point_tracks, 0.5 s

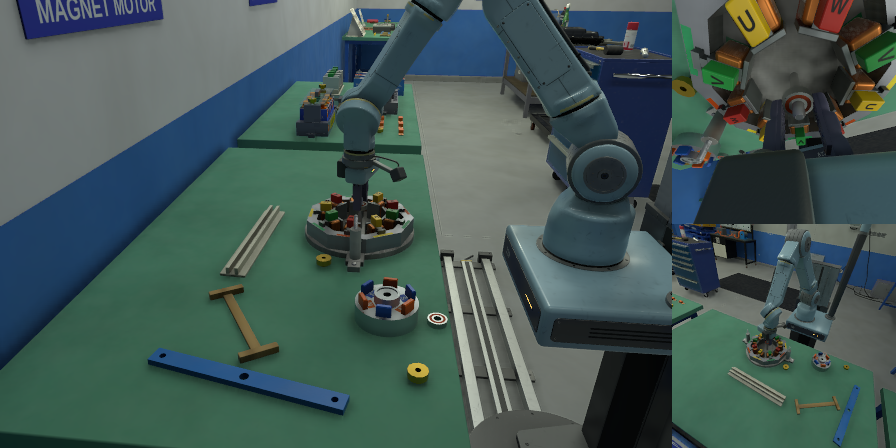R 47 -43 1077, 0 90 43, 37 -40 84, 28. Base. Camera 498, 1 -90 -43
0: (358.4, 148.2, 1.026)
1: (353.3, 207.0, 1.057)
2: (360.9, 198.6, 1.098)
base: (0.000, 0.000, 0.000)

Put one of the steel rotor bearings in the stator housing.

0: (357.9, 166.3, 1.042)
1: (355.1, 221.1, 1.084)
2: (358.2, 217.5, 1.101)
